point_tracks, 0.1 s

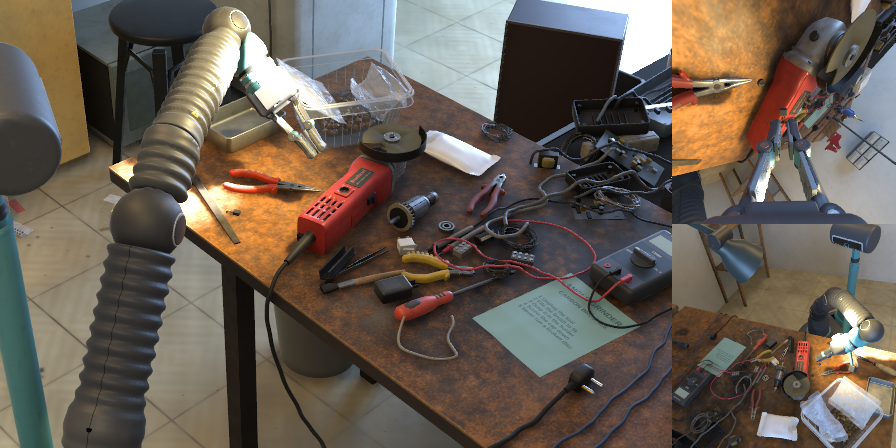R -37 -127 1839, 60 79 11, 79 -56 -26, 7. Camera 1095, 2 -80 -59
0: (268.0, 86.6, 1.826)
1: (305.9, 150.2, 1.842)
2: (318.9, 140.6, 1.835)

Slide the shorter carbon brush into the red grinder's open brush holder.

0: (268.9, 95.9, 1.831)
1: (314.1, 153.6, 1.824)
2: (323.1, 145.2, 1.824)
